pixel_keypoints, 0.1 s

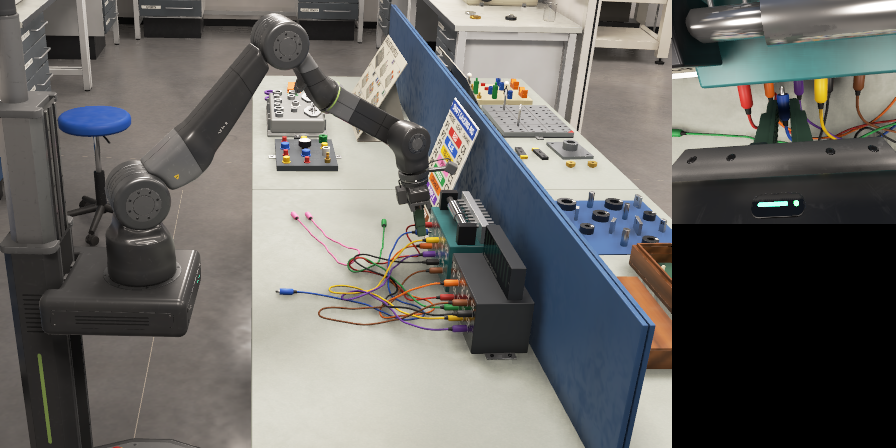R 198 12 2023, 15 89 42, 9 42 -91, 13. Base. Camera 1786, 3 -91 -41

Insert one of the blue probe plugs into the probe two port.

R578437500584504497585509503 B500500500
